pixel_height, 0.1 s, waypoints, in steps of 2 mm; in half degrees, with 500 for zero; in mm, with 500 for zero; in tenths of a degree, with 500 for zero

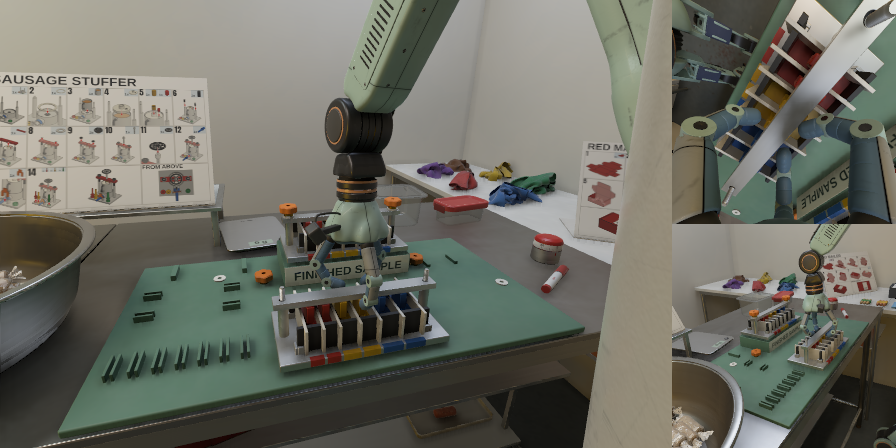R 35 285 459, 1 99 -12, -34 12 93, 42, tips 0 -37 141, 19 15 131, -23 13 130. Base. Camera 1225, 1 35 94, 100 -2 0

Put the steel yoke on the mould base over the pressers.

R355288473500500500513t500503495i515505500m495503501 B501501500
